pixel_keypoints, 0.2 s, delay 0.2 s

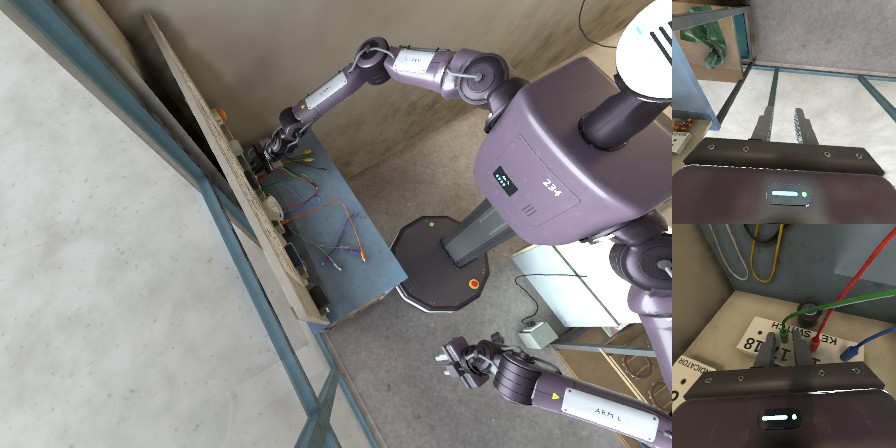R -290 -207 1151, -60 24 76, 48 87 10, 24. L 299 385 871, -22 44 87, 50 82 -29, 30. Base. Camera 1125, -4 -32 -95

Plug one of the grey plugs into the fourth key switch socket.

R436392494419404495425420495 L632700497611717498601690498 B500500500
